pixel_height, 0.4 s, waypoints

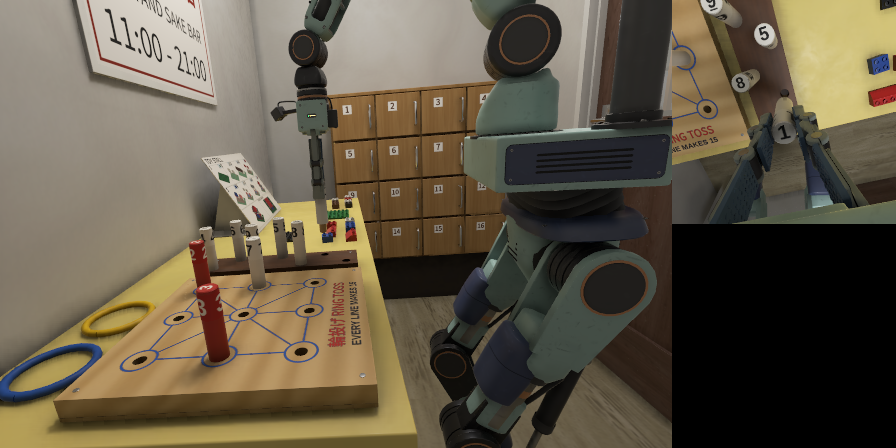R -46 100 744, -2 100 0, 2 0 100, 25. Base. Camera 255, -2 24 97, 100 8 0

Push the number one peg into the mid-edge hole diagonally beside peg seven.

R310199154500499500475 B500500500
